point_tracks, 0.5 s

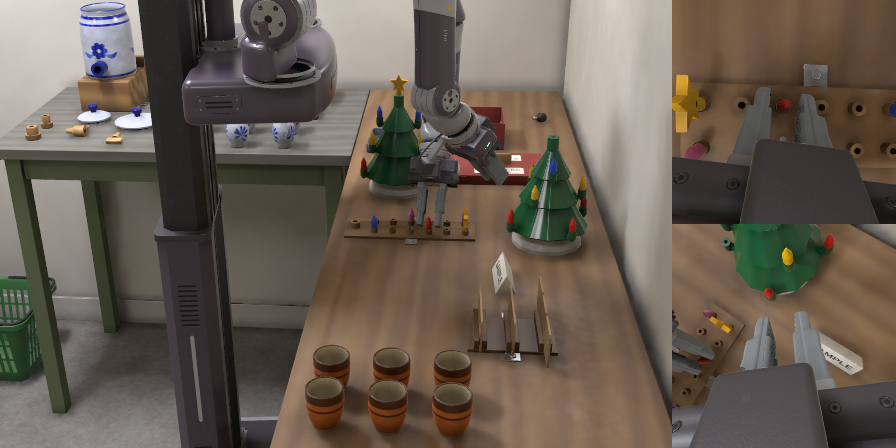R 281 -90 1636, 54 52 66, 59 33 -74, 20. L 185 -7 1823, -12 98 -14, -97 -8 23, 24. Base. Camera 805, -3 -90 -42
0: (463.1, 132.6, 1.557)
1: (485.2, 169.0, 1.651)
2: (501.2, 175.5, 1.621)
10: (434.4, 160.3, 1.839)
11: (417.2, 218.4, 1.828)
12: (439.4, 220.3, 1.818)
base: (0.000, 0.000, 0.000)

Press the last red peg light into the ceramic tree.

0: (463.1, 132.5, 1.557)
1: (485.1, 168.9, 1.651)
2: (501.1, 175.5, 1.621)
10: (434.3, 160.6, 1.840)
11: (423.1, 219.2, 1.826)
12: (433.3, 220.0, 1.821)
